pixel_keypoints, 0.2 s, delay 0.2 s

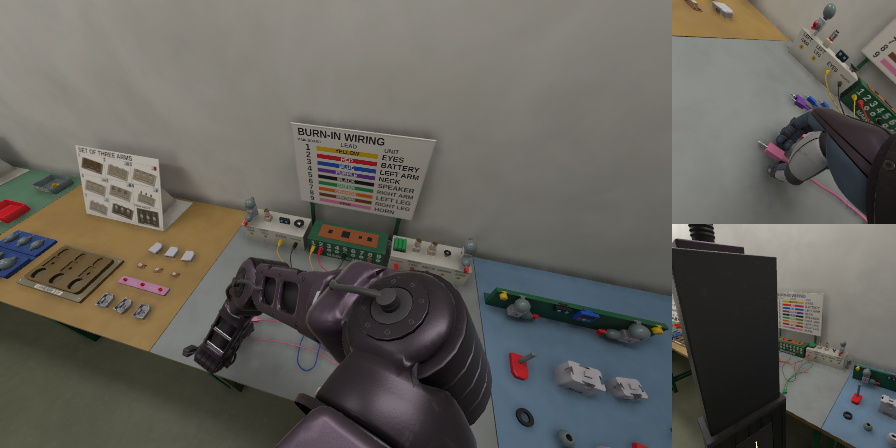R -293 340 756, -10 68 73, 12 -72 69, 25, tips 12 20 104, 20 59 105, 6 58 105, -9 34 55, -18 33 50. Base. Head -60 46. Camera 794, 0 -69 -72

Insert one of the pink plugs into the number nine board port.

R395642501401675505406656497t500505500i500496500m500496500r500500499l500500500 B500500500 E501500
